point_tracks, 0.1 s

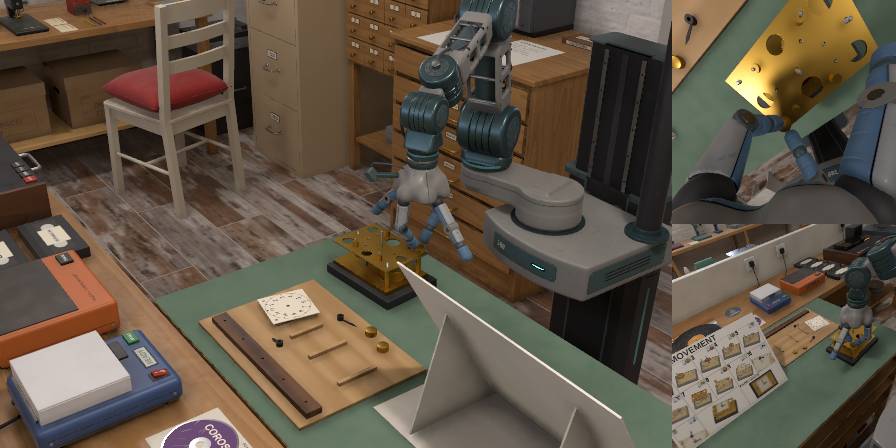R 163 28 1636, 1 88 47, 77 -30 56, 10, tips 0 -14 157, 124 0 138, 0 14 157, -124 0 138. Base. Camera 1725, -1 -88 -47
0: (420.4, 181.8, 1.579)
1: (412.6, 239.4, 1.627)
2: (423.3, 234.8, 1.644)
3: (0.000, -0.014, 0.157)
4: (0.124, 0.000, 0.138)
5: (0.000, 0.014, 0.157)
6: (-0.124, 0.000, 0.138)
base: (0.000, 0.000, 0.000)

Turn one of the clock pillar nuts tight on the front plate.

0: (420.3, 183.8, 1.581)
1: (413.9, 240.6, 1.631)
2: (421.8, 237.2, 1.644)
3: (0.000, -0.010, 0.157)
5: (0.000, 0.010, 0.157)
